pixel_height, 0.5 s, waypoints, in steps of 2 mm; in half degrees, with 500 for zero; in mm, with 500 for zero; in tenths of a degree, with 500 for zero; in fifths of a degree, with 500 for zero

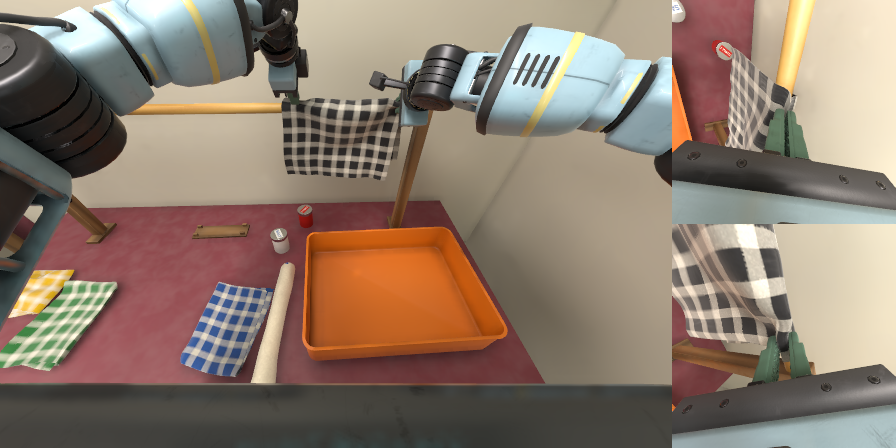R 158 178 591, -2 44 90, -1 -90 44, 13. L -99 162 592, 2 78 62, 0 -62 78, 2. Base. Head 0 45. Camera 1430, 0 70 71, 100 0 0

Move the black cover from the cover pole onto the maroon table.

R400103627500500500497 L293097633498500501501 B500500500
